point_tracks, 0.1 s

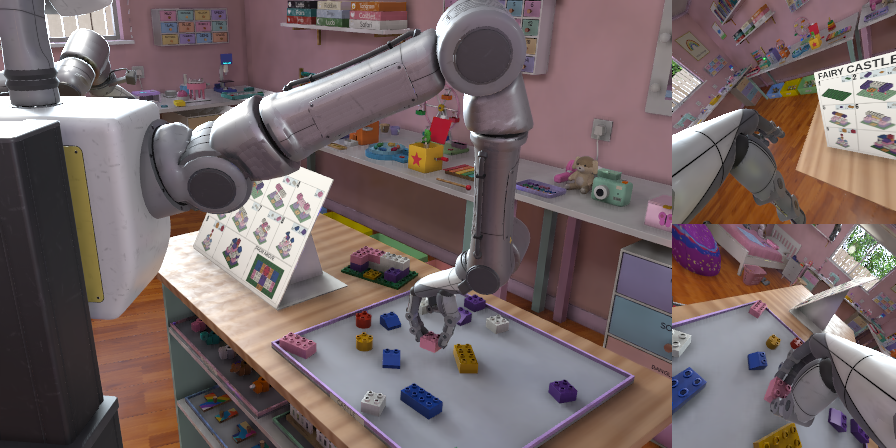R 170 200 1084, 0 93 36, -73 -25 64, 25, tips 15 27 134, 26 68 135, 8 69 134, -11 44 64. L -463 -179 1358, 0 93 36, -10 35 -93, 104, tips 9 10 133, 25 -112 135, 6 -113 135, -11 -113 131. Base. Camera 634, 0 -93 -36
0: (433.9, 274.2, 1.041)
1: (440.3, 339.4, 1.070)
2: (419.5, 330.2, 1.098)
3: (0.015, 0.027, 0.134)
4: (0.026, 0.068, 0.135)
5: (0.008, 0.069, 0.134)
6: (-0.011, 0.044, 0.064)
10: (121.8, 88.8, 1.315)
11: (116.2, 149.7, 1.301)
12: (139.4, 136.9, 1.416)
13: (0.009, 0.010, 0.133)
14: (0.025, -0.112, 0.135)
15: (0.006, -0.113, 0.135)
16: (-0.011, -0.113, 0.131)
base: (0.000, 0.000, 0.000)

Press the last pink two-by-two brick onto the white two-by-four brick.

0: (433.0, 266.7, 1.046)
1: (436.0, 330.3, 1.080)
2: (422.0, 324.2, 1.099)
3: (0.020, 0.070, 0.116)
4: (0.022, 0.045, 0.126)
5: (0.006, 0.050, 0.125)
6: (-0.011, 0.045, 0.062)
